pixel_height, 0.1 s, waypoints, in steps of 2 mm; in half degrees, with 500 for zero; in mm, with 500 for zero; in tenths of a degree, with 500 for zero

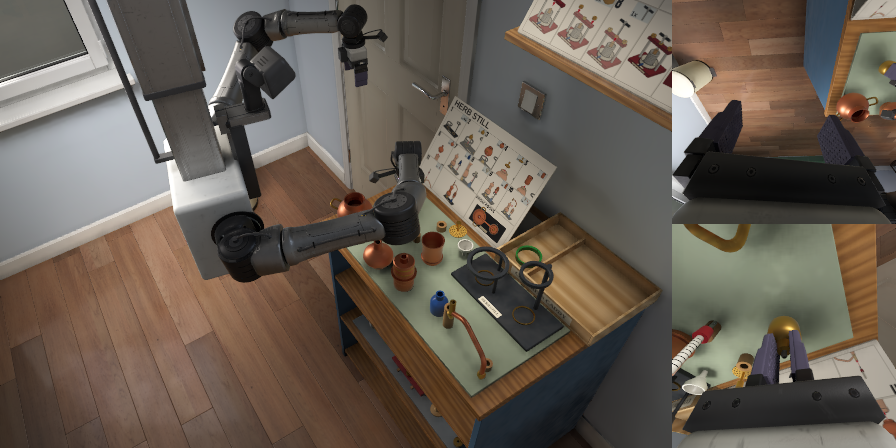R 126 1179 1200, 0 100 0, -23 0 97, 16. L -12 925 1507, 0 100 0, 30 0 -95, 94. Base. Camera 2115, -6 73 68, 100 8 0

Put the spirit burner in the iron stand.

R420195492500524498494 L355073595 B500500500
